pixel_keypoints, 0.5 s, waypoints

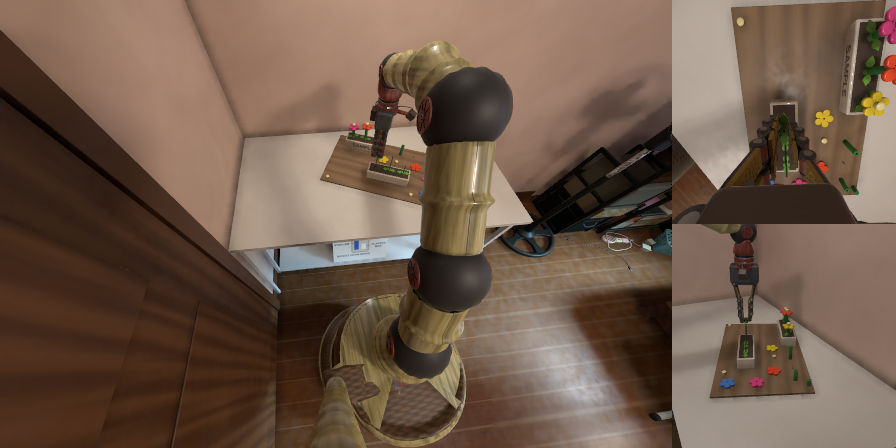R 161 -278 854, 0 51 86, 30 -82 49, 14. Camera 730, 0 -51 -86

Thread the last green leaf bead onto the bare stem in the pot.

R547351509540395512541389504
